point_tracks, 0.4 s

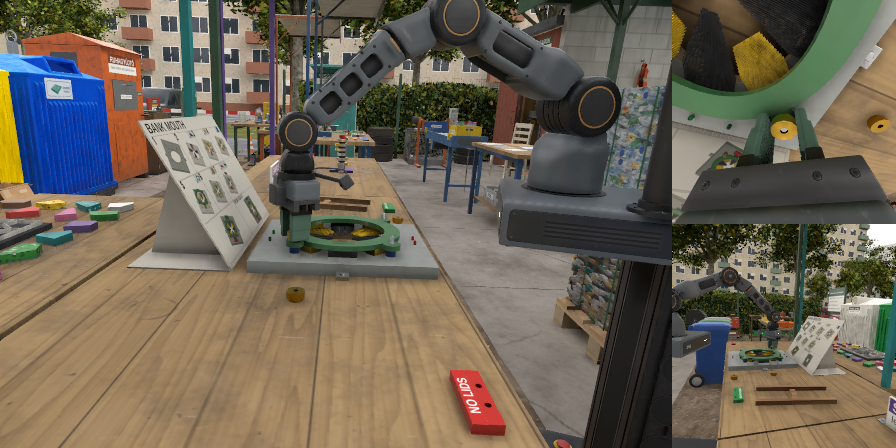R -78 14 843, -4 96 26, 51 25 -83, 29. Base. Camera 302, 3 -96 -26
0: (295.4, 168.0, 0.811)
1: (288.8, 227.2, 0.863)
2: (299.7, 233.8, 0.823)
base: (0.000, 0.000, 0.000)

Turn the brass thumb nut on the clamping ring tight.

0: (295.2, 168.0, 0.811)
1: (287.8, 226.6, 0.867)
2: (299.8, 234.7, 0.817)
